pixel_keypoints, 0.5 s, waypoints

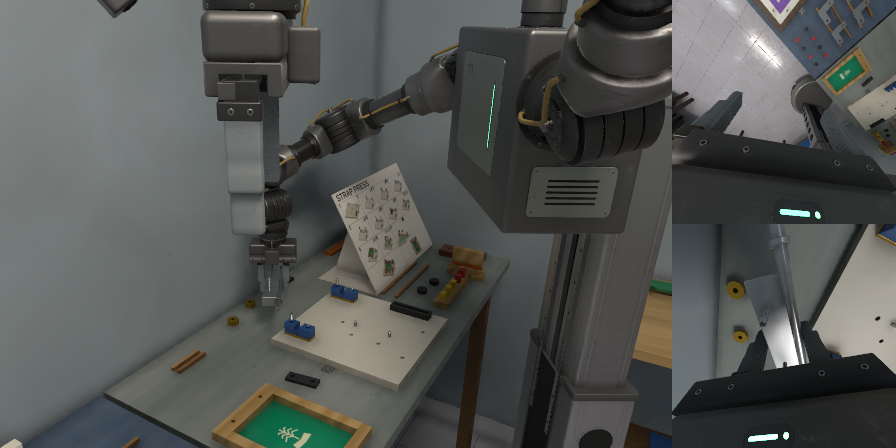R -152 153 1310, -2 93 36, 100 1 4, 46. L -57 -27 394, -2 93 36, -2 -36 93, 110. Base. Camera 703, 2 -93 -36

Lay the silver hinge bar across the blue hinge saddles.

R455517490447591475462579506 L416186500 B500500500
